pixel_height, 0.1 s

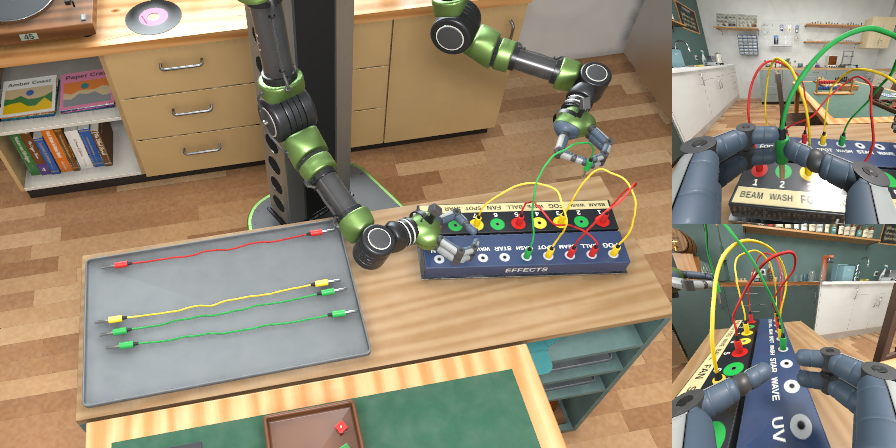R 299 1169 810, 98 15 -10, -9 -9 -99, 22, tips 0 -20 130, 12 19 131, -12 19 131. L 548 1100 956, 11 12 -99, -99 8 -10, 4, tips 0 8 125, 12 -12 130, -12 -13 130. Base. Camera 1269, 0 81 59, 100 0 0

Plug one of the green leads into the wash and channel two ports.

R459226140500511499499t500500500i500500500m500500500 L589190133500500500496t500483488i500516490m500516490 B500500500
